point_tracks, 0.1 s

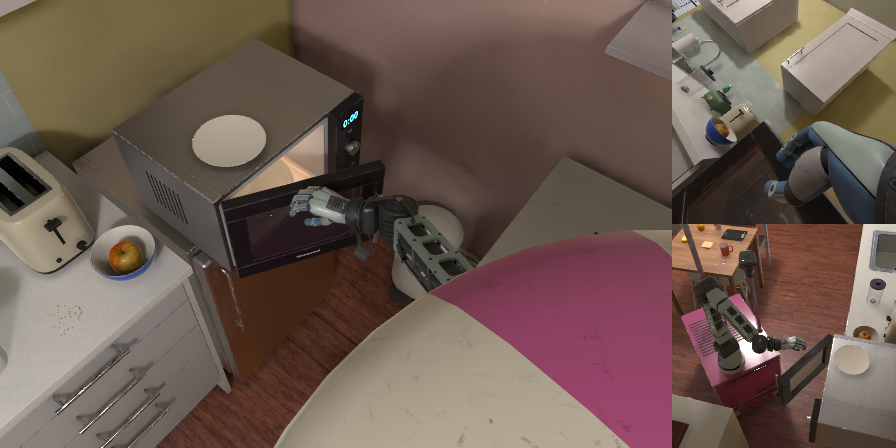R -73 -17 1156, -62 20 76, -71 -54 -44, 26, tips 13 20 105, 17 59 105, 4 59 105, -11 59 102, -23 61 91. Camera 1117, 1 -61 -79
0: (335.9, 202.5, 1.065)
1: (309.0, 221.1, 1.166)
2: (293.0, 209.3, 1.146)
3: (0.013, 0.020, 0.105)
4: (0.017, 0.059, 0.105)
5: (0.004, 0.059, 0.105)
6: (-0.011, 0.059, 0.102)
7: (-0.023, 0.061, 0.091)

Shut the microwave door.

0: (345.5, 190.0, 1.091)
1: (315.8, 207.9, 1.190)
2: (301.6, 194.9, 1.169)
3: (0.013, 0.021, 0.104)
4: (0.018, 0.059, 0.105)
5: (0.003, 0.059, 0.106)
6: (-0.011, 0.060, 0.102)
